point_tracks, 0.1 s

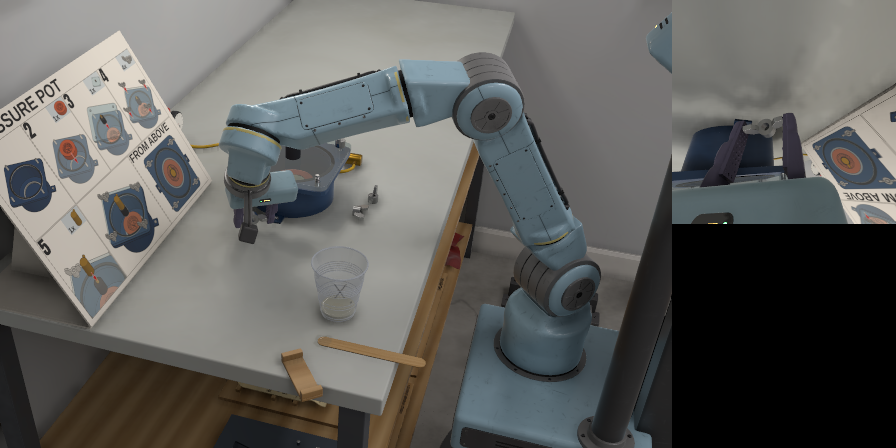R -150 -7 1272, -18 61 78, -94 14 -32, 40. Camera 732, 3 -84 -55
0: (247.9, 168.7, 1.179)
1: (259.3, 215.8, 1.282)
2: (222.3, 220.9, 1.262)

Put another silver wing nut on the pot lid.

0: (244.2, 142.9, 1.187)
1: (258.6, 203.7, 1.271)
2: (226.5, 202.5, 1.265)
